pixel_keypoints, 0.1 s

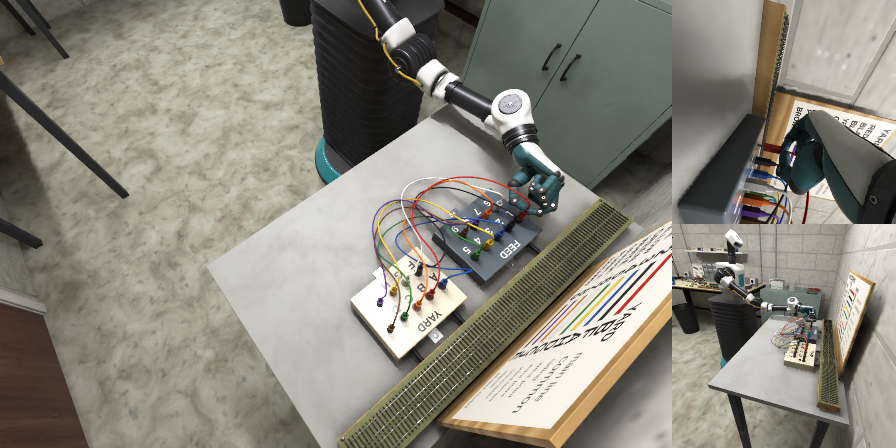R 382 -19 691, -41 91 -1, 83 37 -42, 0, tips 16 39 106, 19 53 108, 6 45 62, -10 43 56, -22 42 51. Base. Camera 694, -5 -47 -88

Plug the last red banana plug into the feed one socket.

R707410518679487518688492518t503513493i503488493m500500501r500500500l500500500 B500500500
